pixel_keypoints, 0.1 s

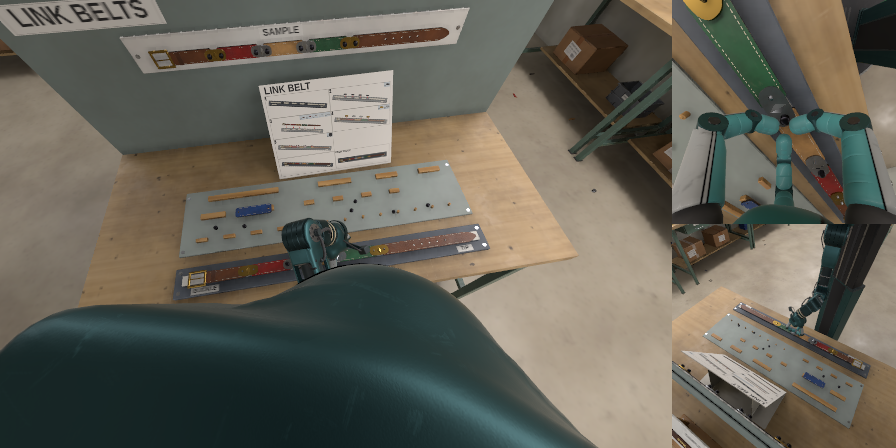R -16 91 747, 0 46 89, -77 56 -30, 14, tips 0 -15 136, 14 8 136, -12 7 136. Base. Head 19 62. Camera 743, 0 -46 -89

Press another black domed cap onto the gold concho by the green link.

R496507507502528508491540504t500499501i500500501m498501501 B500500500 E499500
